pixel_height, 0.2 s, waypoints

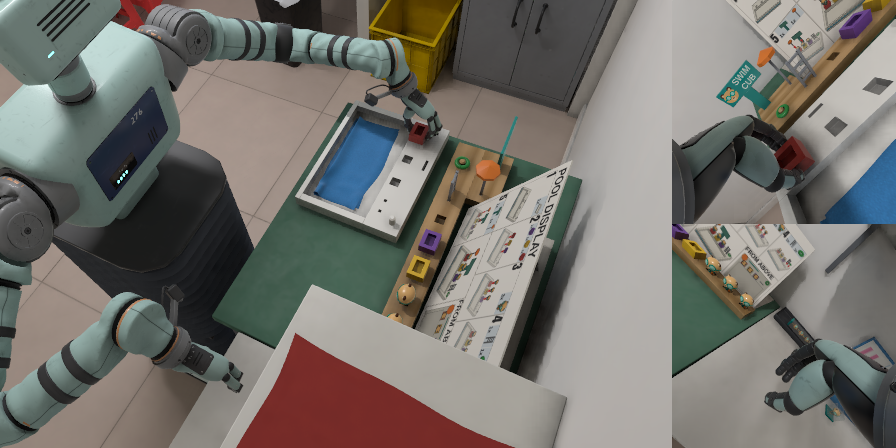R -248 905 244, 0 100 0, 90 0 -44, 24, tips 12 21 104, 18 58 105, 4 58 105. L 130 1003 835, -2 100 -1, -89 -2 45, 31, tips 13 -19 104, 18 -63 105, 4 -63 105. Base. Camera 1056, -6 86 51, 100 6 0

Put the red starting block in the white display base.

R223375151500500500501t501499500i500500500m500500501 L418132049500500500485t501488497i500508498m500506498 B500500500
